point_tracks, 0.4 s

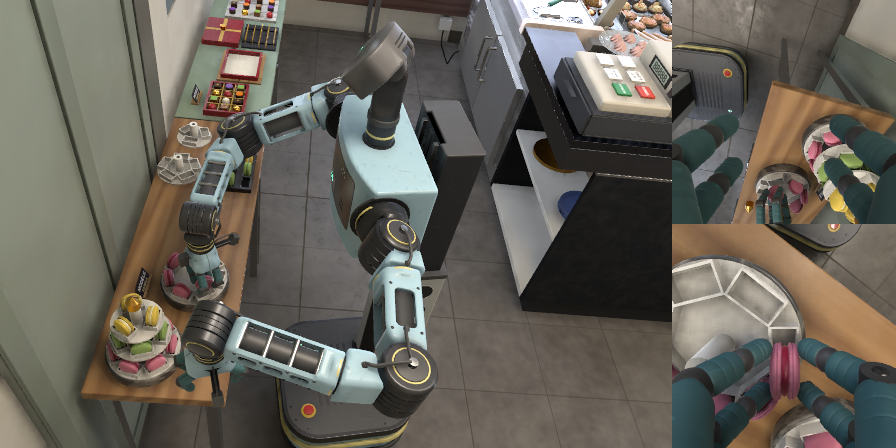R -315 137 1358, -11 67 73, 55 65 -52, 17, tips 18 -16 131, 19 17 131, -19 17 131, -19 -17 131. L -227 270 1036, -17 51 84, -95 13 -27, 63, tips 19 40 131, 19 -40 131, -19 -40 131, -19 40 131. Base. Camera 1203, 11 -68 -73
0: (200.3, 248.1, 1.270)
1: (199.9, 275.0, 1.367)
2: (206.6, 285.9, 1.348)
3: (0.018, -0.016, 0.131)
4: (0.019, 0.017, 0.131)
5: (-0.019, 0.017, 0.131)
6: (-0.019, -0.017, 0.131)
10: (209.3, 349.7, 0.935)
11: (187.0, 375.7, 1.025)
12: (233.4, 366.6, 1.048)
13: (0.019, 0.040, 0.131)
14: (0.019, -0.040, 0.131)
15: (-0.019, -0.040, 0.131)
16: (-0.019, 0.040, 0.131)
base: (0.000, 0.000, 0.000)

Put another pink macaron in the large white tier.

0: (201.0, 254.2, 1.290)
1: (202.0, 282.7, 1.383)
2: (205.8, 289.1, 1.372)
3: (0.018, -0.013, 0.131)
4: (0.019, 0.013, 0.129)
5: (-0.019, 0.012, 0.130)
6: (-0.019, -0.012, 0.130)
10: (209.2, 349.6, 0.935)
11: (187.0, 375.6, 1.025)
12: (233.3, 366.6, 1.048)
